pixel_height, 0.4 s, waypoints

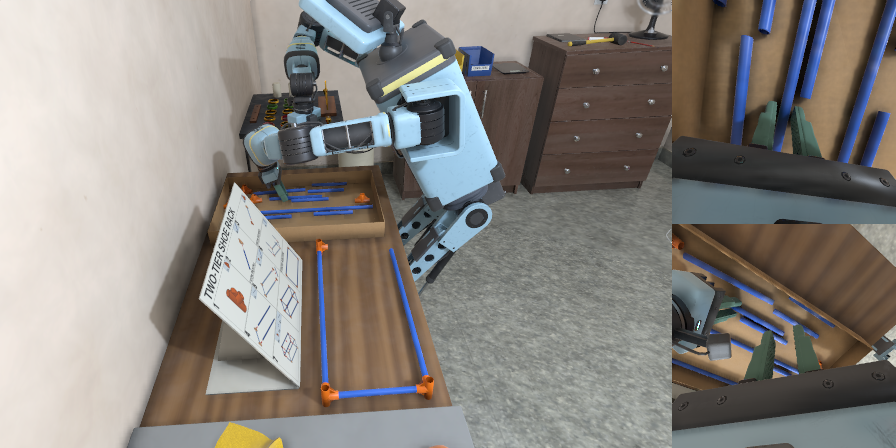R -121 594 1392, 1 100 0, 67 -1 74, 23. L -206 751 1319, 34 94 2, 5 0 -100, 19. Base. Camera 770, -2 55 83, 100 3 0

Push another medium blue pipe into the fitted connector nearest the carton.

R306144176500499500500 L284197011500500500481 B500500500
